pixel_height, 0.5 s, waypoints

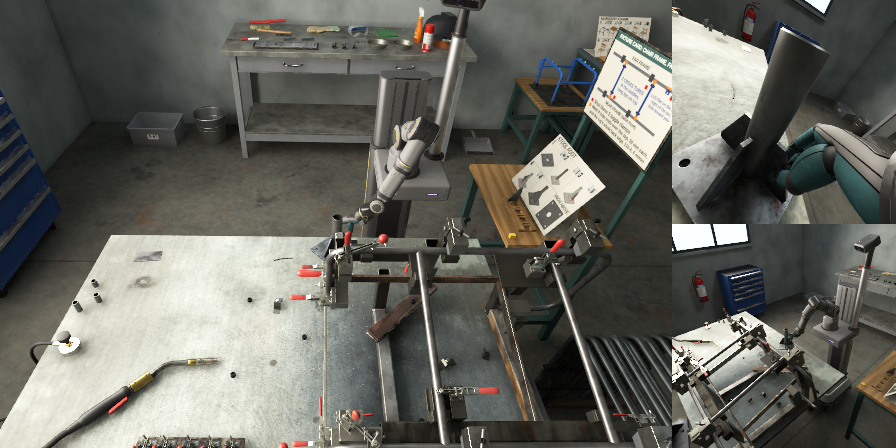R 65 1147 1240, -17 94 -28, -83 2 56, 0, tips 13 32 104, 17 45 104, 3 43 102. Base. Camera 1198, 2 66 76, 100 -3 0

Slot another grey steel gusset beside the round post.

R342237051501500499509t500494500i500506500m500506501 B500500499
